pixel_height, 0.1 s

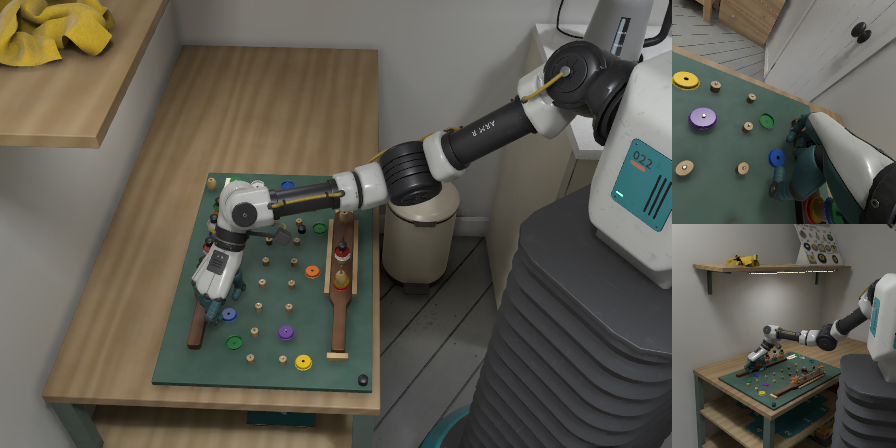R -208 1016 771, 0 100 0, -46 0 -89, 25, tips 16 19 106, 16 74 108, 6 44 74, -10 40 66, -21 39 60. Base. Camera 1048, 0 71 70, 100 0 0

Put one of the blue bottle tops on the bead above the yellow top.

R227310029500500500501t501500501i500500500m500500500r500500500l501500500
